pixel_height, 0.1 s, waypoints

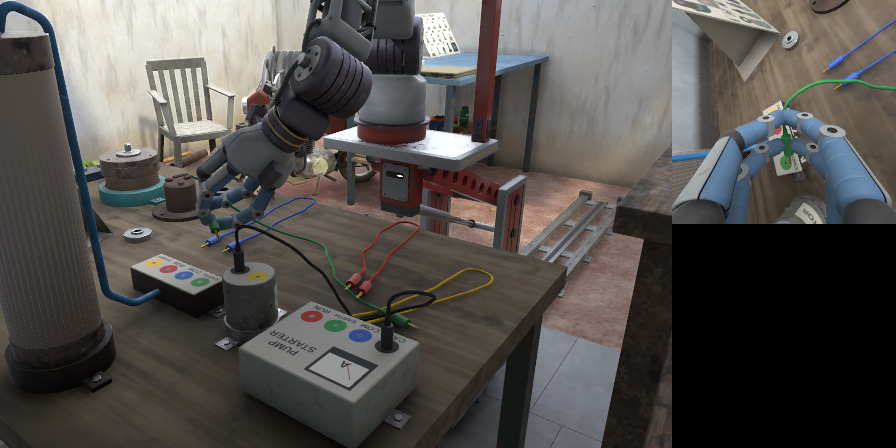R -176 279 750, -67 72 18, 69 53 49, 0, tips 19 -5 147, 18 4 147, -18 14 145, -18 -7 145. Camera 395, 0 38 93, 100 1 0

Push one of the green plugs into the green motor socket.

R210203124504491507500t500534475i500453460m500456469r500543466
